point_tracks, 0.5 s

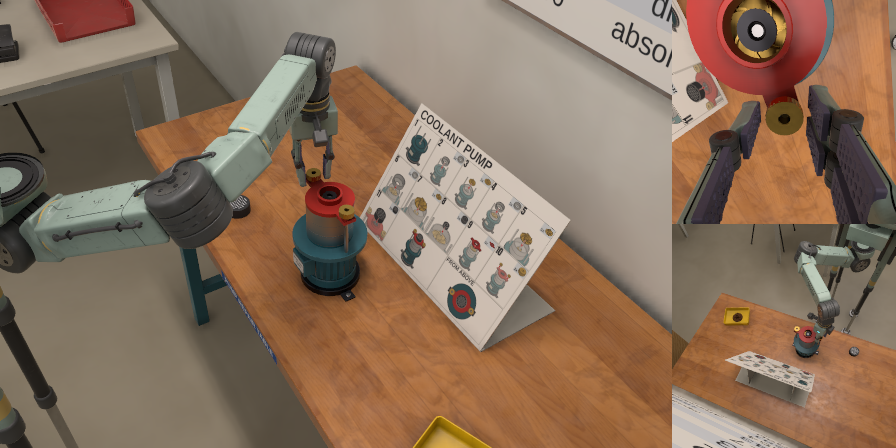R -42 -102 1326, 0 73 68, -98 15 -16, 37. Base. Camera 1809, 0 -73 -68
0: (311.3, 117.1, 1.245)
1: (327.3, 167.5, 1.331)
2: (298.2, 171.6, 1.322)
base: (0.000, 0.000, 0.000)

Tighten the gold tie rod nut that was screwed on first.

0: (316.3, 104.3, 1.207)
1: (330.7, 154.5, 1.299)
2: (304.0, 164.0, 1.278)
